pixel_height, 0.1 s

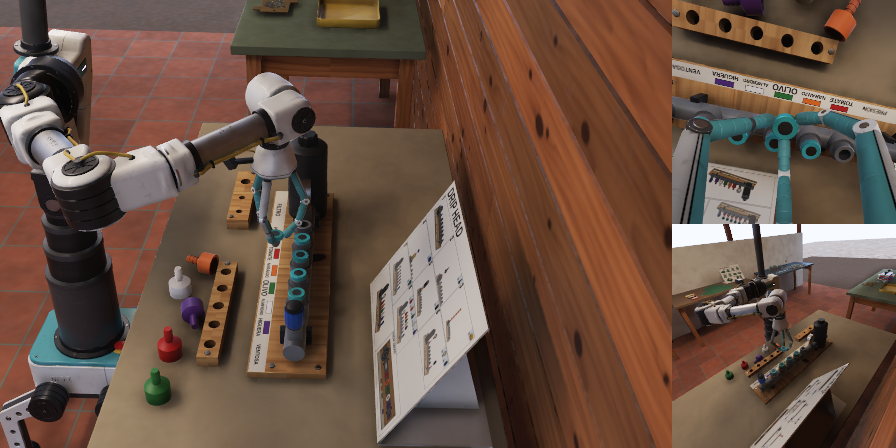R -100 872 1237, 0 100 0, 32 0 95, 27, tips 0 -19 199, 18 11 199, -17 10 199. Base. Camera 1024, 1 56 83, 100 -2 0

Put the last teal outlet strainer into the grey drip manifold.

R291213154500499499485t500509497i488493496m513492495 B500500500
